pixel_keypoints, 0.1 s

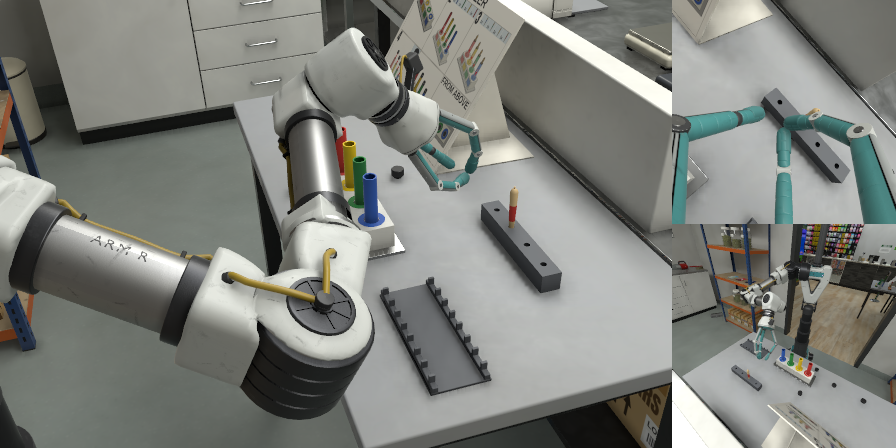R 185 -77 1063, 58 34 74, 61 42 -67, 16, tips 0 -29 200, 6 3 199, -6 3 200. Base. Camera 679, -6 -83 -56

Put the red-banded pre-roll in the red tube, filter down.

R625390493658436490674448492t500501500i500500500m501500500 B500500500
